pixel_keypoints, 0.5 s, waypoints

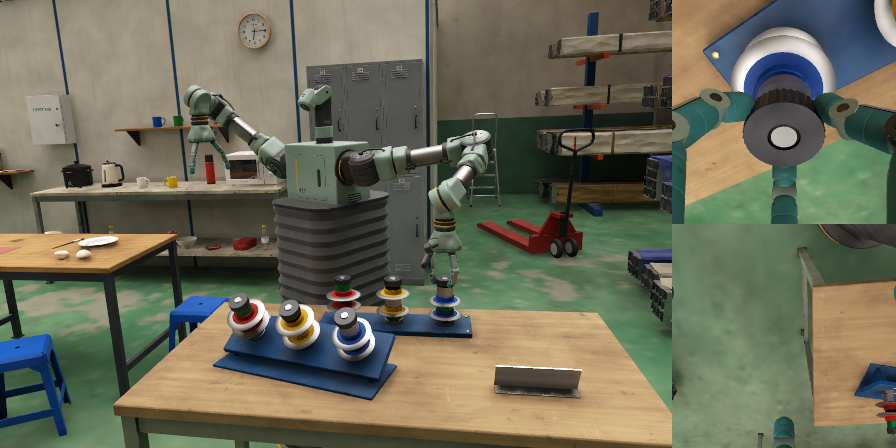R -469 -201 1872, 5 98 22, 70 12 -71, 142, tips 0 -82 147, 71 41 147, -71 41 147. L 314 161 1516, 5 98 21, -98 0 21, 44, tips 0 30 146, 26 -15 146, -26 -15 146. Base. Camera 647, -5 -98 -21

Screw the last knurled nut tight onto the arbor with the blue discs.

R365364500357413500380416500 L607521500605577511610585489t500480492i476514488m525514488 B500500500
